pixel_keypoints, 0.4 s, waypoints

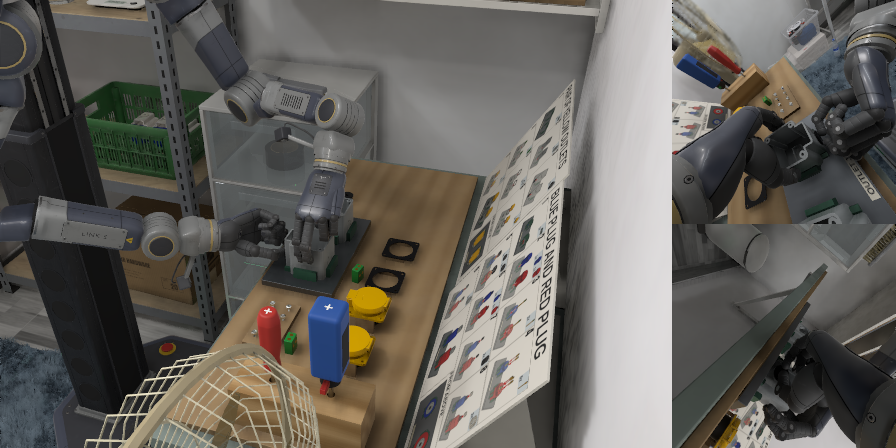R -86 50 1180, 93 29 -21, 32 -39 87, 0, tips 18 38 106, 19 56 108, 6 43 74, -10 40 67, -21 39 59. L -42 37 1147, 1 84 55, 32 -52 79, 61, tips 15 -9 124, 24 -84 125, 7 -84 125, -10 -43 56, -22 -42 51. Base. Camera 743, -1 -83 -55

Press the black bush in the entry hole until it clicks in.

R400511498455543495460535500t500500501i499500500m500501500r500500500l500500499 L473448504482519499469548509t502470496i499515499m499513498r500500500l500500500 B500500500
